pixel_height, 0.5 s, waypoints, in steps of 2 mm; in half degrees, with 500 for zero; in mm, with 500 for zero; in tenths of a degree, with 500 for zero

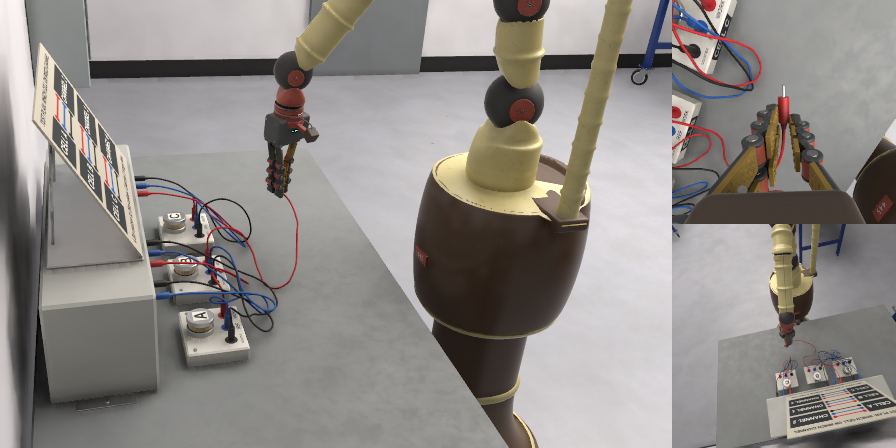R -70 760 1568, -7 100 7, 71 0 71, 11. Base. Camera 1736, 4 48 88, 100 -8 0

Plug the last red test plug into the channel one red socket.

R251195517500443499489 B500500500
